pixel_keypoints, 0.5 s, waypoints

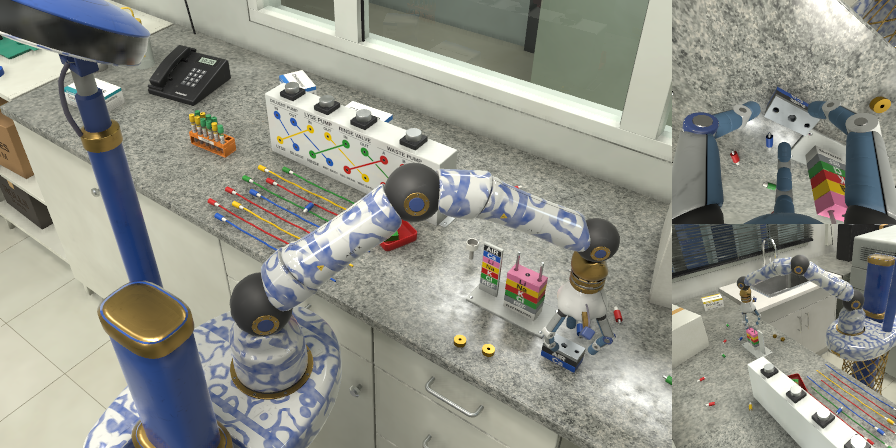R 454 219 1383, 5 76 64, -76 -38 52, 62, tips 0 -39 146, 34 20 146, -34 20 147. Base. Camera 2036, -5 -77 -64

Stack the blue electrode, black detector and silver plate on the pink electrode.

R740632526751710525711681524t500501500i500500500m500500500 B500500500
